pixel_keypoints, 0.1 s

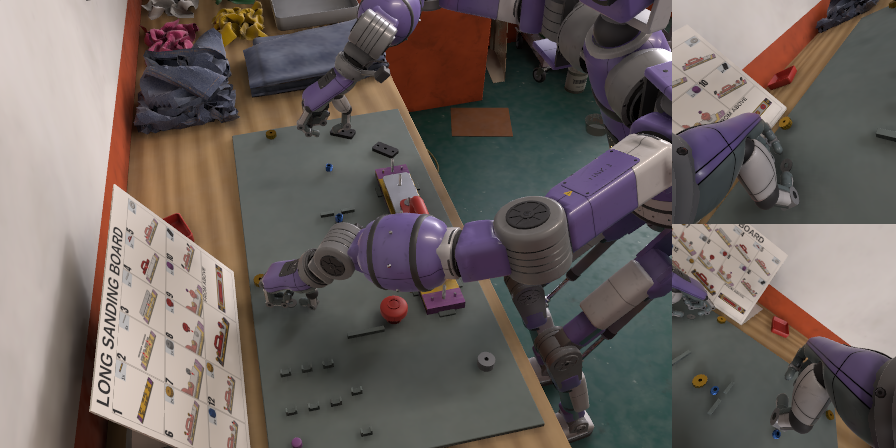R -19 -178 1268, 7 72 69, -98 18 -9, 13, tips 17 27 106, 17 67 108, 6 43 74, -10 40 66. L -82 146 1157, 2 70 71, 95 22 -24, 17, tips 17 -24 106, 17 -70 107, 6 -43 75, -10 -40 66. Base. Camera 915, -7 -71 -70

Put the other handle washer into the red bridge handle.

R485289500499364500480369500t500500500i500500500m500500499r500500500 L450555504462623504446616503t500500500i500500500m500500500r500500499
